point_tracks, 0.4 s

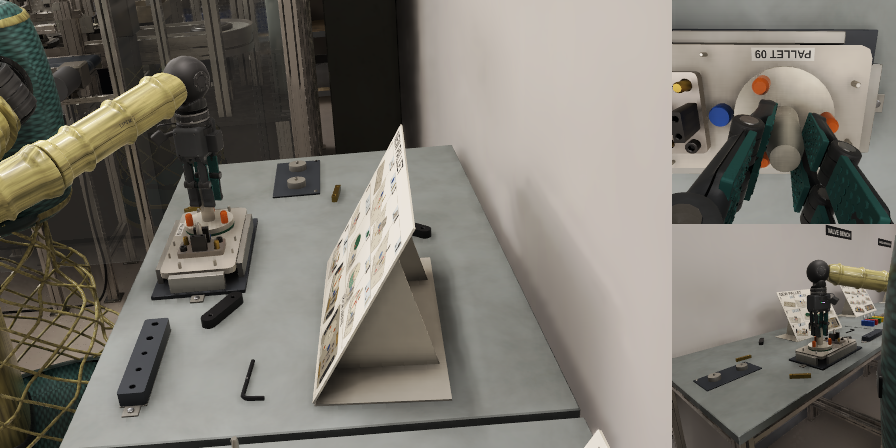R -258 -58 1512, 9 91 42, 26 -42 87, 24. Base. Camera 672, -8 -90 -42
0: (194.8, 135.7, 1.462)
1: (200.0, 197.9, 1.493)
2: (209.1, 189.3, 1.531)
base: (0.000, 0.000, 0.000)

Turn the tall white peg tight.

0: (194.5, 135.8, 1.462)
1: (199.8, 194.7, 1.509)
2: (209.4, 192.2, 1.516)
